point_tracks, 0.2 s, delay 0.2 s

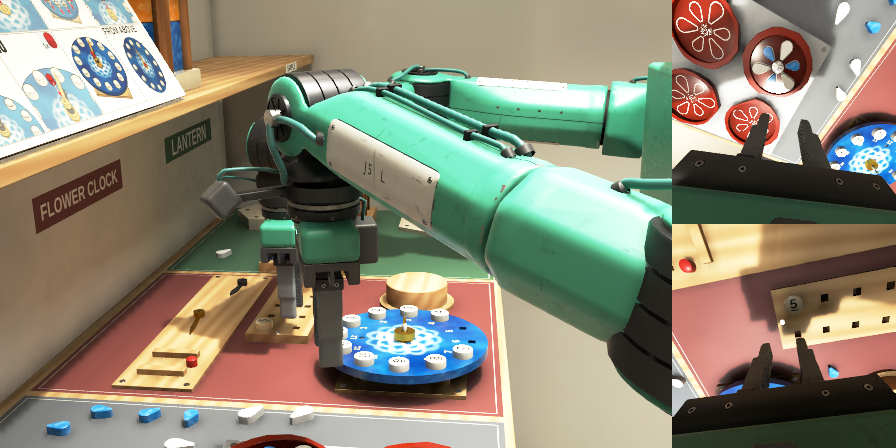R -58 104 1062, 4 96 26, 16 -27 95, 30. L -7 108 736, 3 96 26, -11 -26 96, 36. Base. Camera 435, -3 -96 -26
0: (286.0, 213.9, 1.030)
1: (286.5, 309.3, 1.038)
2: (294.6, 295.6, 1.086)
10: (323.0, 213.6, 0.705)
11: (324.1, 329.4, 0.763)
12: (330.5, 354.0, 0.709)
base: (0.000, 0.000, 0.000)

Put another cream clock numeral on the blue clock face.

0: (257.2, 220.8, 1.060)
1: (257.2, 313.6, 1.068)
2: (266.3, 300.1, 1.116)
10: (322.9, 213.8, 0.705)
11: (324.0, 329.6, 0.763)
12: (330.4, 354.2, 0.709)
